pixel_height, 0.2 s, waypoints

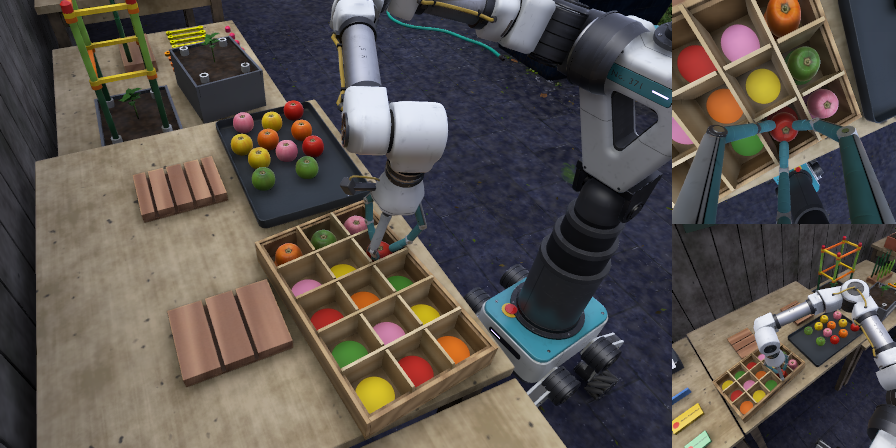R 88 678 609, -9 98 15, 46 -9 88, 30, tips 0 -21 200, 18 11 200, -18 11 199. Base. Camera 736, 0 71 70, 100 -1 0

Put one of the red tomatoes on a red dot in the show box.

R378245058499499500501t500500500i500499500m500500500 B500500500
